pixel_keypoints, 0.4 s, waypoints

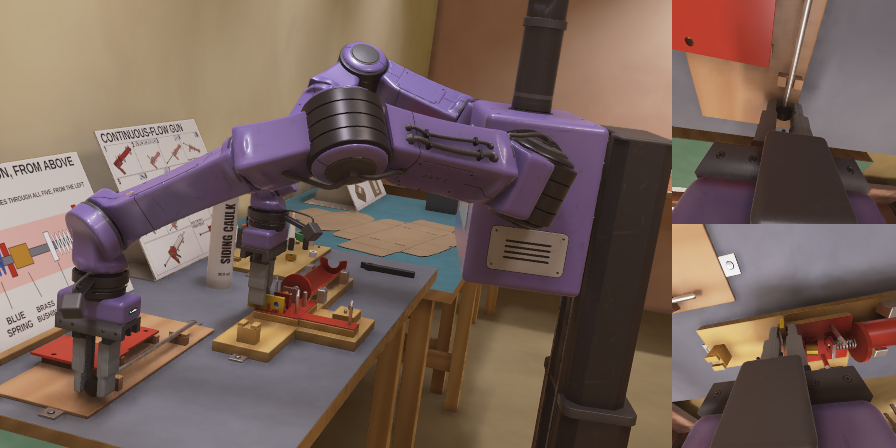R -131 122 1468, -12 97 22, 28 -17 94, 12. L -312 205 1112, -11 97 21, 95 17 -26, 23. Base. Camera 492, 12 -97 -21

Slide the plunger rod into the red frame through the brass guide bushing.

R431481496 L272579498273714501259709496 B500500500
